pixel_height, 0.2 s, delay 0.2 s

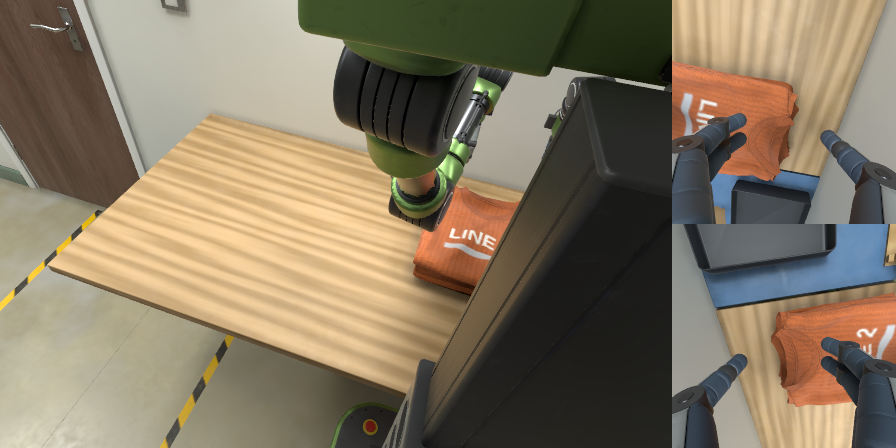R 577 626 837, -1 100 -6, -38 -6 -92, 81, tips 0 -50 146, 12 48 147, -12 48 147. L 374 625 903, -1 100 -6, 25 6 97, 81, tips 0 49 145, 12 -49 147, -12 -49 147. Base. Camera 843, 4 72 69, 100 -6 0

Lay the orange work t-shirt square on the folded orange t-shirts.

R552163244504500498518t500491500i500510500m500510500 L461142245505500499518t500510500i500490500m500491500 B500500500
